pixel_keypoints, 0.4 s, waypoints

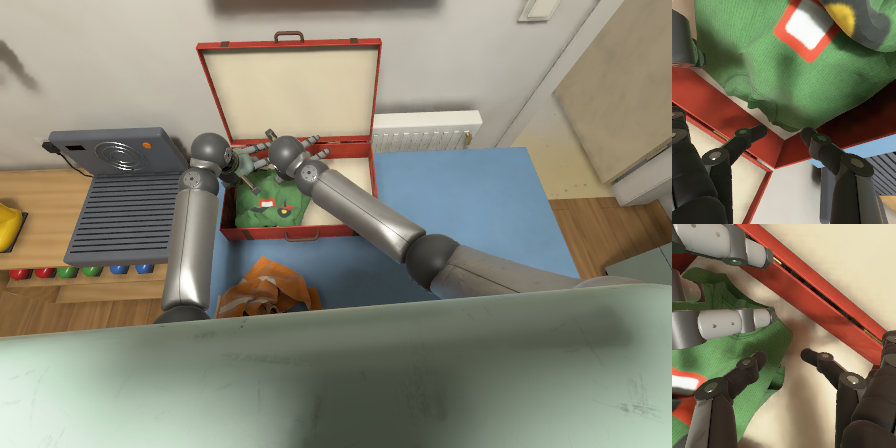R -116 -157 852, -7 -6 100, 75 -66 1, 38, tips 0 -29 145, 23 102 129, 0 27 147, -23 101 131. L -252 -139 851, 2 4 100, -78 63 -1, 38, tips 0 29 145, 23 -103 129, 0 -27 147, -23 -103 129. Base. Head -5 64. Camera 794, 0 -44 -90

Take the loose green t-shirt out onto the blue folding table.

R454409534450425528463410529t500500500i500500500m500500500r500503497 L398410517403437513422417516t500500500i500499500m500500500r500499500 B500500500
